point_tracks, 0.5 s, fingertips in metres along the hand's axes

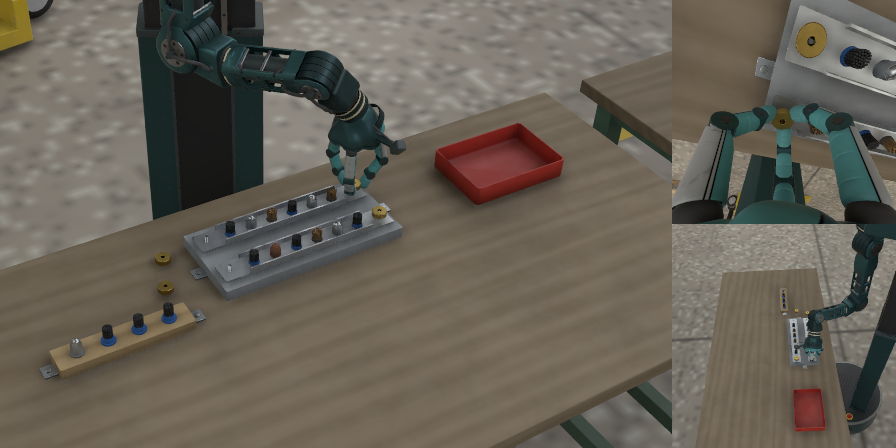R 30 -74 1983, -4 78 62, -95 17 -28, 18, tips 0 -19 152, 14 8 152, -15 9 151. Base. Camera 1229, 4 -78 -63
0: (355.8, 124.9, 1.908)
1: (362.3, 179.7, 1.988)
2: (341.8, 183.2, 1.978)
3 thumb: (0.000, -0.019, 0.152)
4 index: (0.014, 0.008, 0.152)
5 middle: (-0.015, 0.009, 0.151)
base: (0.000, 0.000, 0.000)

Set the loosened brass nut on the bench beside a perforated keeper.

0: (356.1, 123.4, 1.907)
1: (355.4, 176.4, 1.990)
2: (349.8, 183.4, 1.974)
3 thumb: (0.000, -0.005, 0.146)
4 index: (-0.001, -0.001, 0.143)
5 middle: (-0.002, 0.001, 0.144)
